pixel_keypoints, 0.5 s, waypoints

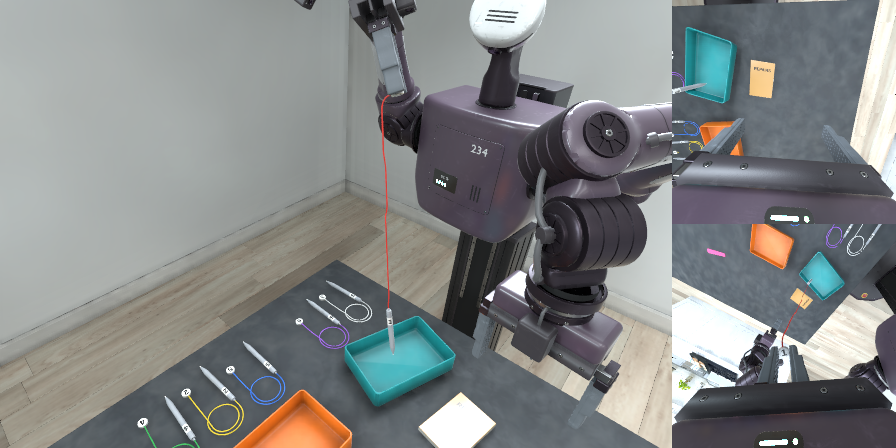R 74 -174 502, 26 96 12, 28 -19 94, 14. L 223 181 474, -1 84 54, 65 42 -64, 110. Camera 658, 1 -84 -54

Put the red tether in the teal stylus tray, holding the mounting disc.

R534147500557289514559293487 L719617500744788500640678500
